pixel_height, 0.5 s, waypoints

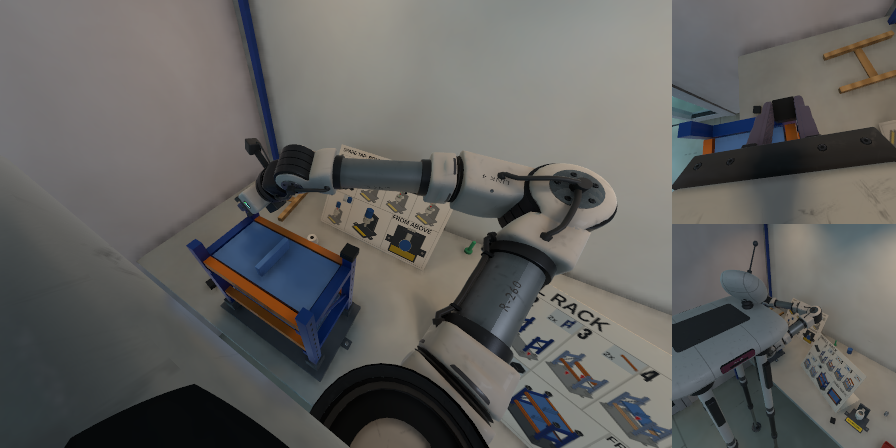R -211 353 417, -65 65 39, 52 0 85, 28. Base. Head 32 46. Camera 640, 0 72 70, 100 0 0

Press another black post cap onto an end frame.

R248200291500500500518 B500500500
